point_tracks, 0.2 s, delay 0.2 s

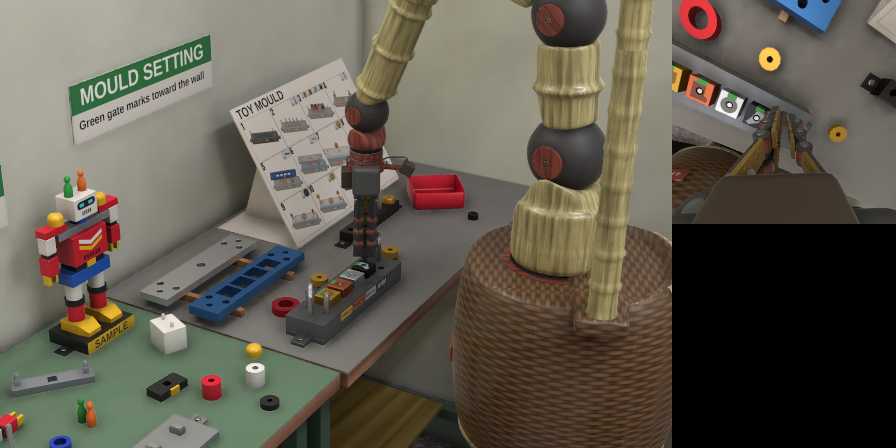R 56 42 2166, 0 91 42, 0 -42 91, 8. Base. Camera 1017, 0 -91 -42
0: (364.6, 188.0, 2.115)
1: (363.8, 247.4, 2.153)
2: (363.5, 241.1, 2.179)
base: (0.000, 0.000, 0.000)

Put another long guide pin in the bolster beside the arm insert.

0: (365.1, 172.7, 2.105)
1: (364.4, 234.1, 2.137)
2: (364.0, 225.2, 2.174)
